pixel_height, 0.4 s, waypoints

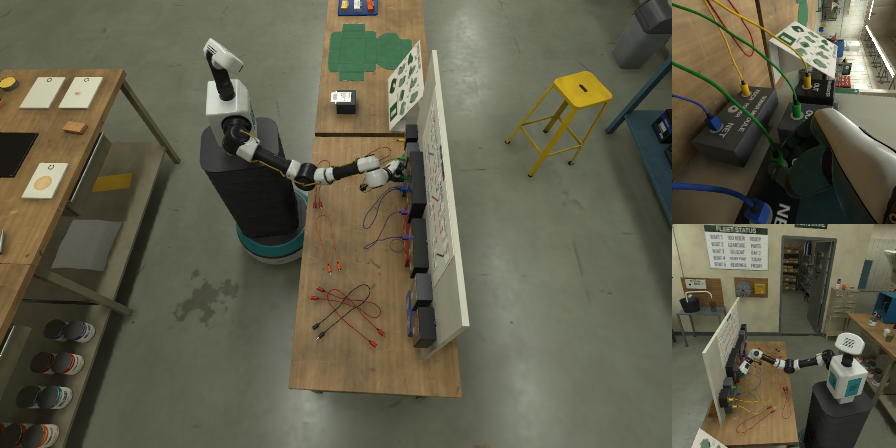R 234 1357 950, 73 68 0, 0 0 100, 2, tips 20 35 123, 16 59 125, 6 45 63, -10 43 55, -22 42 50. Base. Camera 1562, -4 88 47, 100 5 0

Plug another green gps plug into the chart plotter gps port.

R402177204500501500503t500497500i500504500m500500500r500500500l501499501 B500500500
